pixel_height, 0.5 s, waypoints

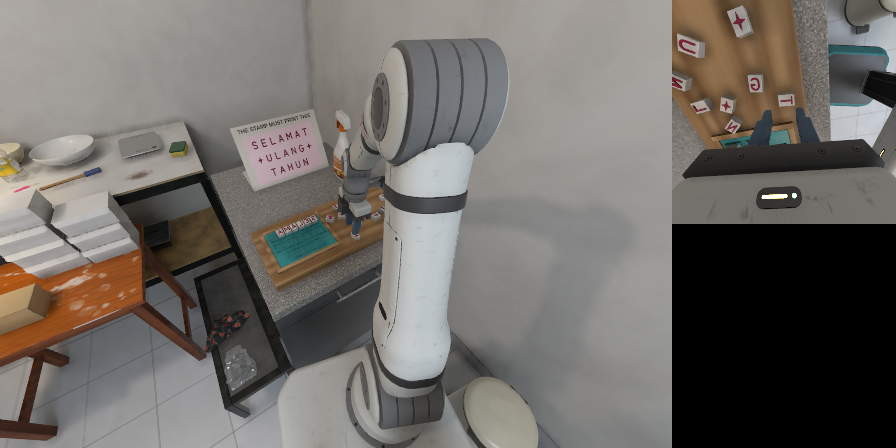R 50 546 520, -1 100 0, 41 1 -91, 34. Base. Head -17 46. Camera 637, 0 72 70, 100 0 0

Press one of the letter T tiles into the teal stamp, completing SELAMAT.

R355227080500501499500 B500500500
